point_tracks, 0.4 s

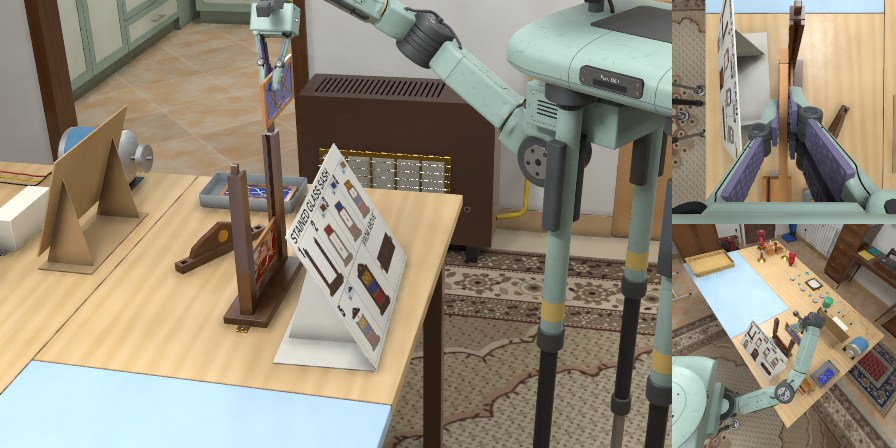R -125 -271 1920, -7 100 2, -97 -7 25, 6. Base. Camera 1056, -4 -89 -45
0: (274.2, 18.8, 1.918)
1: (276.5, 81.7, 1.916)
2: (263.4, 81.2, 1.923)
base: (0.000, 0.000, 0.000)

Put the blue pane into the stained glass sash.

0: (250.6, 33.7, 1.848)
1: (250.8, 98.9, 1.847)
2: (240.5, 98.4, 1.852)
